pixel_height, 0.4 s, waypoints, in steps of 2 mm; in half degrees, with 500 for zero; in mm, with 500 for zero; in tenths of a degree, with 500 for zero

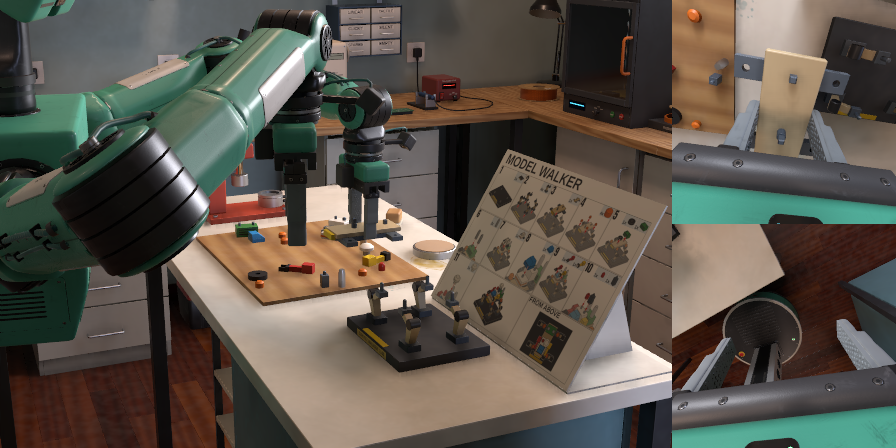R -51 315 1085, 0 100 0, 7 0 -100, 110. L 42 472 1579, -1 100 0, 39 0 -92, 51. Base. Camera 1425, 0 28 96, 100 1 0

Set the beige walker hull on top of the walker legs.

R295219555500500500500 L408255470500501499490 B500500500
